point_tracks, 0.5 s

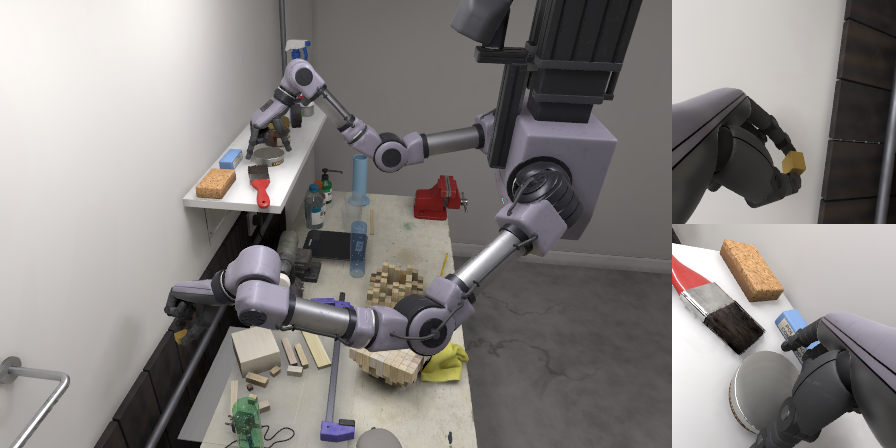R -188 -203 1291, -1 85 52, -92 20 -35, 72, tips 15 -12 123, 26 105 125, 5 44 75, -11 40 66, -27 38 60. L -294 208 893, -48 87 9, 72 45 -54, 7, tips 14 -31 124, 22 -60 126, 5 -45 65, -12 -42 58, -27 -39 53. Base. Camera 941, 1 -85 -52
0: (263.9, 106.9, 1.228)
1: (282.7, 147.2, 1.307)
2: (250.6, 152.0, 1.275)
3: (0.015, -0.012, 0.123)
4: (0.026, 0.105, 0.125)
5: (0.005, 0.044, 0.075)
6: (-0.011, 0.040, 0.066)
7: (-0.027, 0.038, 0.060)
10: (209.5, 277.8, 0.882)
11: (184.8, 336.1, 0.886)
12: (177.2, 328.0, 0.901)
13: (0.014, -0.031, 0.124)
14: (0.022, -0.060, 0.126)
15: (0.005, -0.045, 0.065)
16: (-0.012, -0.042, 0.058)
17: (-0.027, -0.039, 0.053)
base: (0.000, 0.000, 0.000)

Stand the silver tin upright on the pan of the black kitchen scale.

0: (264.0, 108.8, 1.231)
1: (281.1, 149.1, 1.308)
2: (252.5, 153.5, 1.279)
3: (0.015, -0.006, 0.124)
4: (0.026, 0.097, 0.126)
5: (0.005, 0.044, 0.074)
10: (209.5, 277.9, 0.882)
11: (183.9, 335.1, 0.888)
12: (178.2, 329.1, 0.899)
13: (0.016, -0.038, 0.122)
14: (0.021, -0.053, 0.123)
15: (0.005, -0.045, 0.064)
16: (-0.011, -0.042, 0.058)
